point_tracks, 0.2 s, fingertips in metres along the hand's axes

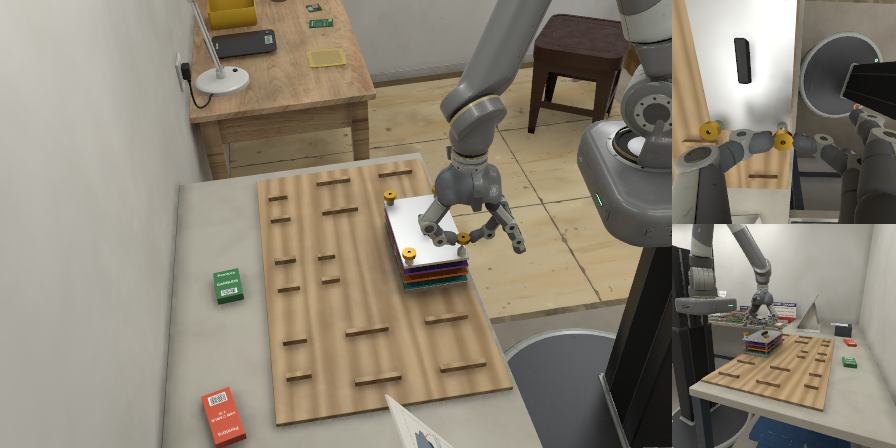R 235 30 1248, 7 76 64, 99 -13 4, 21, tips 0 -25 157, 30 94 176, 0 20 160, -30 96 176. Base. Camera 966, -7 -76 -65
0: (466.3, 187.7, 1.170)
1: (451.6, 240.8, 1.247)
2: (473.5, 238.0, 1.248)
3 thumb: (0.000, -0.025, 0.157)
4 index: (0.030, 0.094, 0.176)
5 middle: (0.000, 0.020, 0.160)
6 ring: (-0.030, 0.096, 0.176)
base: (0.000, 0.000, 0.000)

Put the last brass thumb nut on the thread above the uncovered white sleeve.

0: (465.6, 189.1, 1.172)
1: (454.8, 241.5, 1.249)
2: (469.0, 239.7, 1.250)
3 thumb: (0.000, -0.020, 0.156)
5 middle: (0.000, 0.013, 0.157)
